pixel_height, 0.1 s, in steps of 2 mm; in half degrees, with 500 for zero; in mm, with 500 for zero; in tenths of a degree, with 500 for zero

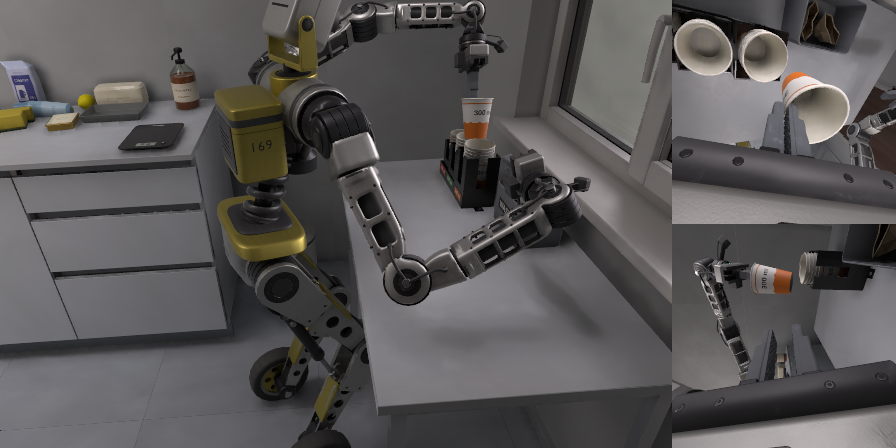R 349 439 951, -9 8 99, 27 96 -5, 20. L 344 391 1277, -1 90 -43, 3 -43 -90, 3. Base. Camera 1431, -2 51 86, 100 4 0

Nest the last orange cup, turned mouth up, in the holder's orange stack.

R526173495461515482500 L478094520530497499497 B500500500
